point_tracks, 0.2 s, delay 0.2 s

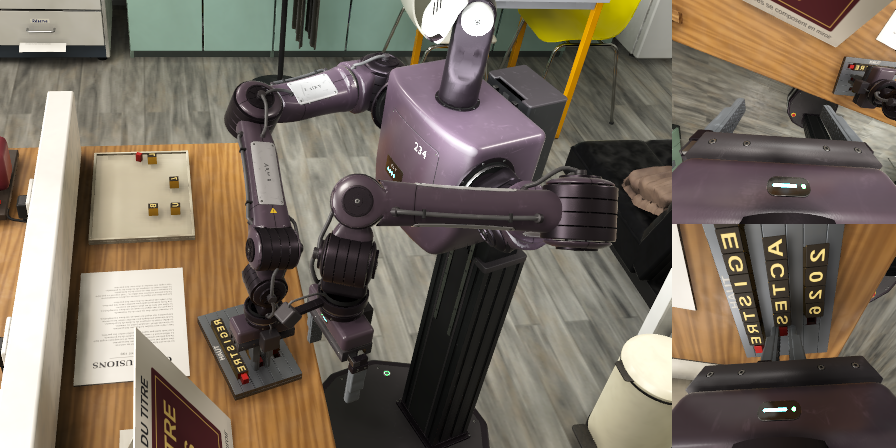R -143 260 1509, -10 77 64, 89 -22 40, 11. L -5 204 1167, -10 76 64, -45 -61 65, 110. Base. Camera 2029, 10 -76 -64
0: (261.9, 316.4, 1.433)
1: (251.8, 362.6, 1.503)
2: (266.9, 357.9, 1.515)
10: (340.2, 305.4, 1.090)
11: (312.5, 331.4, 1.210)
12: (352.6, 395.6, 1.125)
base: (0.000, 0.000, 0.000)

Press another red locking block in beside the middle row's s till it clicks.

0: (261.9, 315.0, 1.431)
1: (248.8, 362.1, 1.499)
2: (269.9, 355.5, 1.516)
10: (340.5, 305.0, 1.091)
11: (312.7, 331.0, 1.210)
12: (352.8, 395.2, 1.125)
